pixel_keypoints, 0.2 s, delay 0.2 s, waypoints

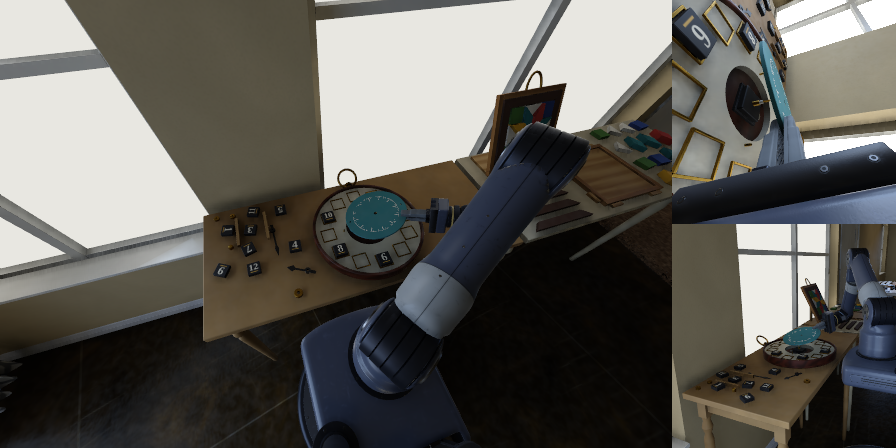R 215 -29 777, -94 -6 33, -23 -61 -76, 4. Base. Camera 734, 0 -58 -81

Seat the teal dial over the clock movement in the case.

R602485515561487508560483517 B500500500
